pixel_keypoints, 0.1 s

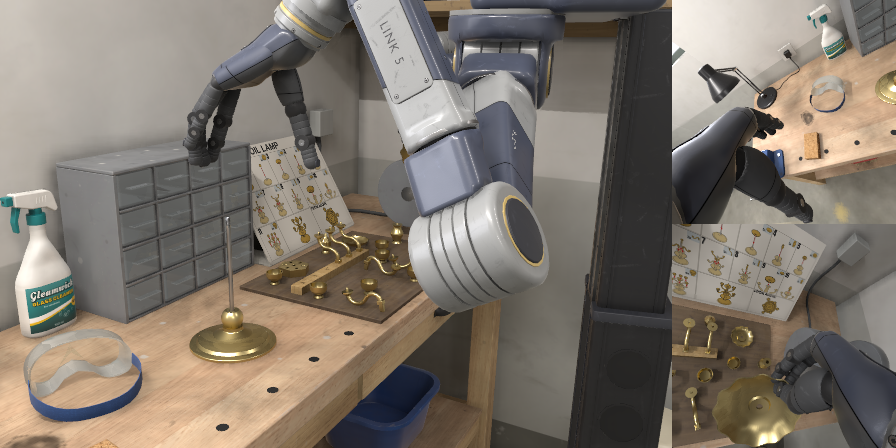R 183 -193 1563, 9 99 14, -50 -8 86, 0, tips 15 43 123, 24 52 125, 5 52 124, -10 43 56, -22 41 51. L -83 -74 702, 0 96 28, 96 8 -27, 96, tips 15 12 123, 21 -106 124, 4 -106 125, -13 -107 122, -28 -104 102. Base. Camera 536, 0 -96 -28

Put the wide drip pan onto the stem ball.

R570298496576374495571374495t506536478i495481490m500483489r500500500l500500500 L419222500474399500375391500 B500500500
